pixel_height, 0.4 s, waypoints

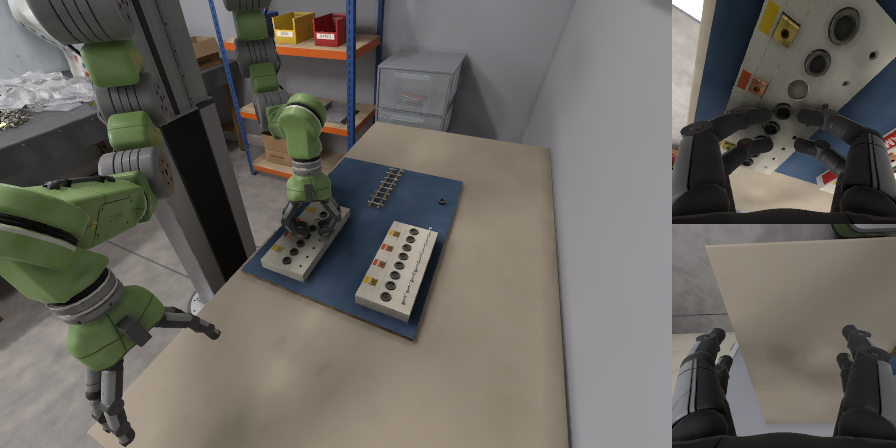R -249 425 185, 16 98 -8, 45 0 90, 126, tips 18 -74 147, 18 74 147, -18 74 147, -18 -74 147. L -68 478 523, 1 98 -17, 100 0 7, 24, tips 18 20 130, 18 -20 131, -18 -19 130, -18 19 130. Base. Camera 516, -2 66 75, 100 3 0

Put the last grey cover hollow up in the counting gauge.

R165372091 L373211049500554500501t500500500i500500500m500499501r500500500 B500500500
